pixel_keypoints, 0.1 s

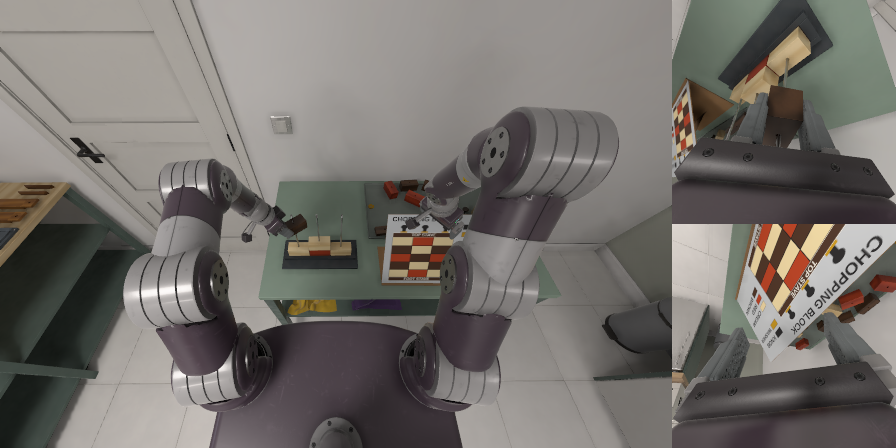R 310 -4 721, 33 34 88, -59 -65 48, 94. L -180 20 864, 31 36 88, -60 -64 47, 40. Base. Head 0 54. Camera 941, 0 -58 -81

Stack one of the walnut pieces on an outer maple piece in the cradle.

R604472501618516500588479500 L430489538448503526451518528 B500500500 E501500
